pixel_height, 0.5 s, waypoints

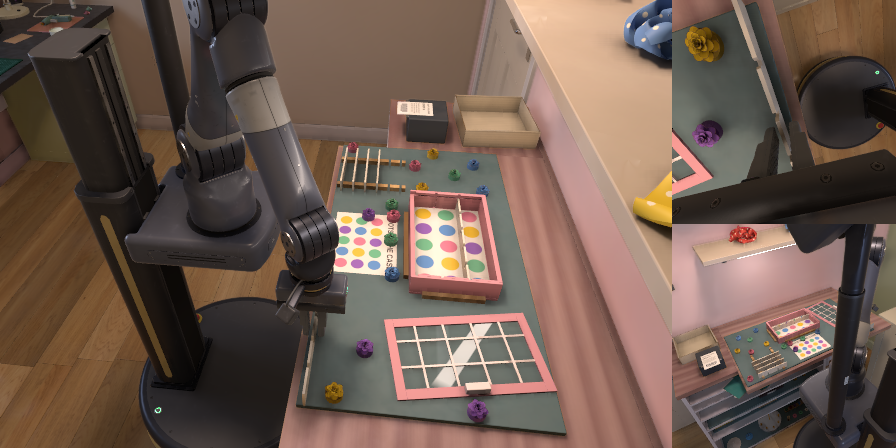R -36 695 517, 0 100 0, -99 0 10, 16. Base. Camera 734, 0 66 75, 100 0 0

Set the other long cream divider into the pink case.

R313326039500499500486 B500500500
